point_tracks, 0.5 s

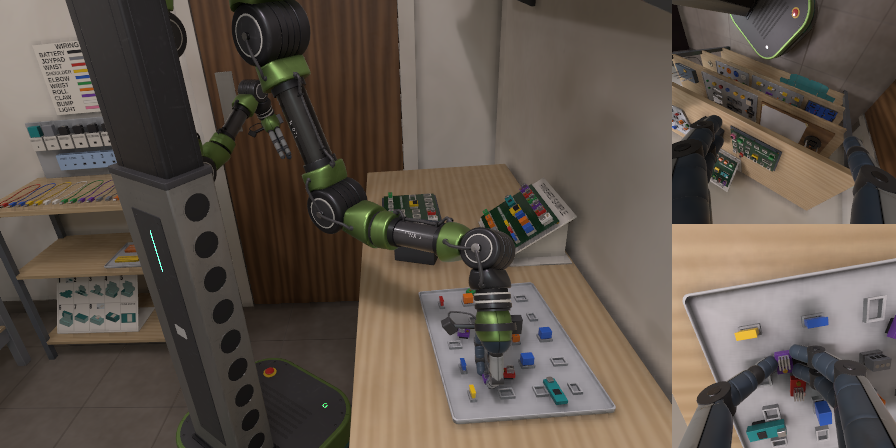R 279 273 864, 10 87 49, 6 -50 87, 13, tips 0 -15 145, 12 14 147, -12 15 146. L -169 -239 1633, 45 89 9, -2 -9 100, 126, tips 0 75 145, 12 -74 147, -12 -74 147. Base. Camera 679, -10 -89 -44
0: (492.4, 323.0, 0.805)
1: (490.6, 380.6, 0.850)
2: (486.6, 366.6, 0.878)
3: (0.000, -0.015, 0.145)
4: (0.012, 0.014, 0.147)
5: (-0.012, 0.015, 0.146)
10: (269.5, 121.6, 1.622)
11: (287.4, 154.4, 1.706)
12: (283.8, 152.2, 1.560)
13: (0.000, 0.075, 0.145)
14: (0.012, -0.074, 0.147)
15: (-0.012, -0.074, 0.147)
base: (0.000, 0.000, 0.000)

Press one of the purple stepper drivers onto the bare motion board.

0: (492.0, 290.4, 0.815)
1: (489.3, 346.7, 0.864)
2: (488.3, 338.8, 0.882)
3: (0.000, -0.003, 0.140)
4: (0.012, 0.004, 0.143)
5: (-0.012, 0.007, 0.143)
10: (269.5, 121.6, 1.622)
11: (287.4, 154.5, 1.706)
12: (283.9, 152.2, 1.560)
